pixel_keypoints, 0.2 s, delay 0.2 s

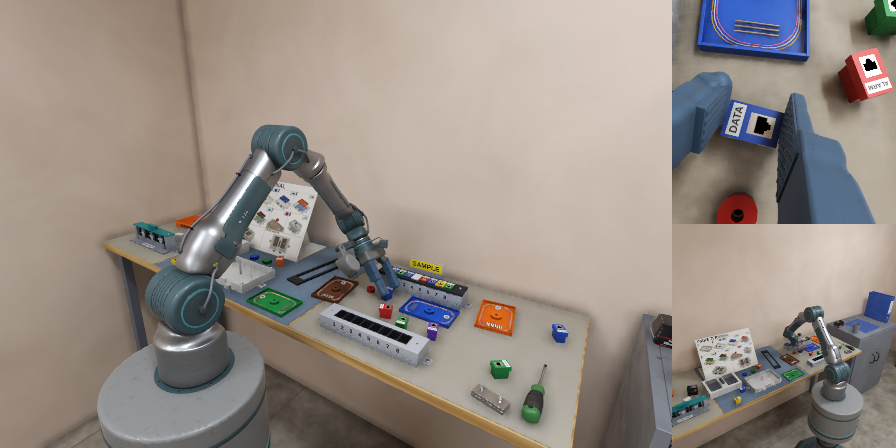R 151 206 1136, 43 89 -18, -74 23 -63, 36. Base. Camera 597, 0 -95 -32

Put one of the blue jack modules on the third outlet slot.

R530537493550588483546591503
